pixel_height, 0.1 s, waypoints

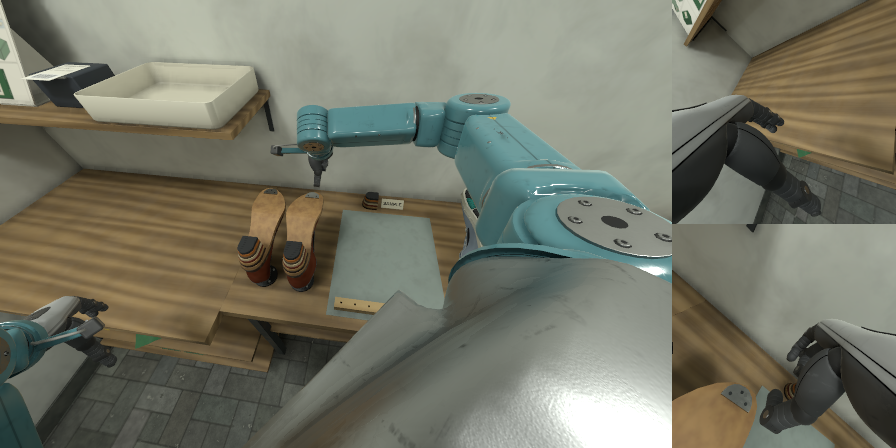R -46 406 529, 0 100 0, 12 0 99, 29, tips 16 16 107, 16 77 108, 6 44 74. L -425 440 116, 0 100 0, 67 0 -74, 96, tips 15 12 123, 21 -106 124, 4 -106 125. Base. Head -42 49. Camera 626, 0 76 65, 100 0 0

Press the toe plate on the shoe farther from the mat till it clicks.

R346188203500500499499t500500500i500500500m500500500 L102332186500500500500 B500500500 E501500
